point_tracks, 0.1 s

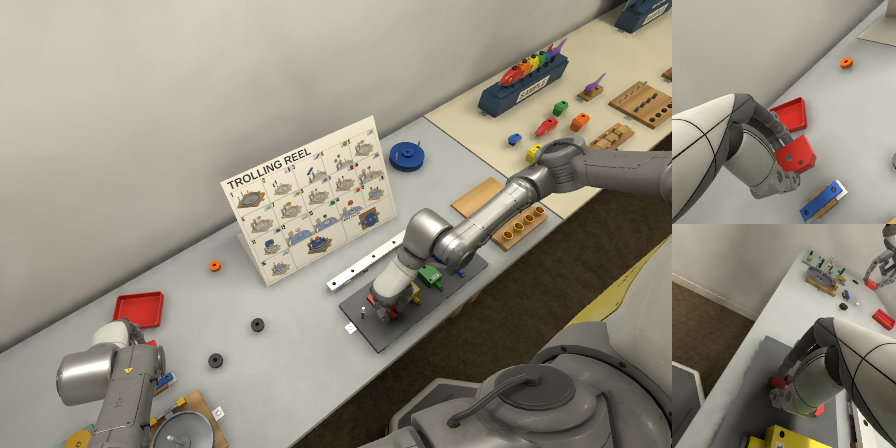R 136 210 971, 11 68 73, -84 46 -30, 12, tips 15 31 134, 17 70 136, 7 47 73, -11 44 66. L -411 269 849, 0 59 81, 47 71 -52, 34, tips 14 -22 134, 25 -73 136, 7 -73 135, -11 -46 61. Base. Camera 952, -1 -58 -81
0: (391.8, 282.5, 0.884)
1: (397.4, 307.9, 0.976)
2: (386.7, 314.9, 0.966)
3: (0.015, 0.031, 0.134)
4: (0.017, 0.070, 0.136)
5: (0.007, 0.047, 0.073)
6: (-0.011, 0.044, 0.066)
10: (111.9, 330.4, 0.752)
11: (140.5, 363.7, 0.835)
12: (134.8, 340.7, 0.864)
13: (0.014, -0.022, 0.134)
14: (0.025, -0.073, 0.136)
15: (0.007, -0.073, 0.135)
16: (-0.011, -0.046, 0.061)
base: (0.000, 0.000, 0.000)

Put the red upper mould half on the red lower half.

0: (392.5, 279.4, 0.872)
1: (397.9, 305.5, 0.964)
2: (387.3, 312.4, 0.955)
3: (0.015, 0.030, 0.134)
5: (0.006, 0.048, 0.077)
6: (-0.011, 0.043, 0.070)
10: (129.2, 325.1, 0.757)
11: (152.6, 356.4, 0.842)
12: (153.0, 338.1, 0.865)
13: (0.015, -0.046, 0.128)
14: (0.024, -0.059, 0.132)
15: (0.007, -0.061, 0.131)
